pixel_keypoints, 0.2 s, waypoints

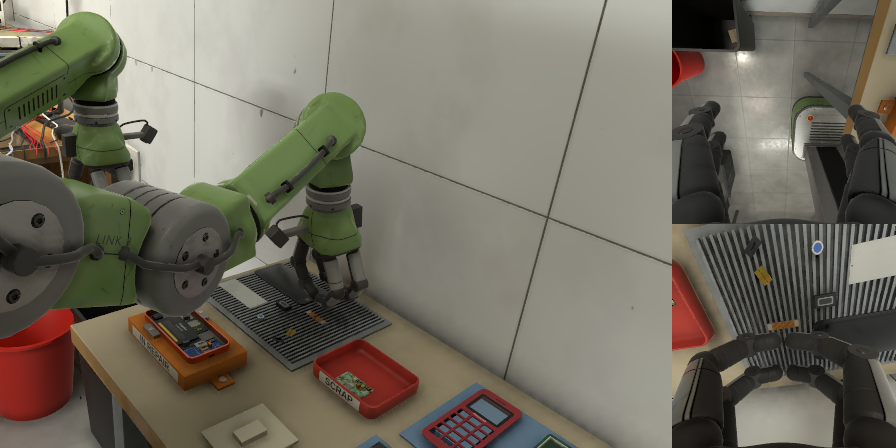R -12 106 830, -1 89 45, -56 -38 73, 3, tips 19 -10 131, 18 9 131, -18 10 131, -18 -9 131. L -359 -12 888, -10 91 40, 68 36 -65, 126, tips 18 74 147, 18 -74 147, -18 -74 147, -18 74 147. Base. Camera 1205, 10 -91 -40

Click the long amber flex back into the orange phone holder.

R490503503495620501485606505t500500500i500500500m500500500r500500500 L263375500 B500500500
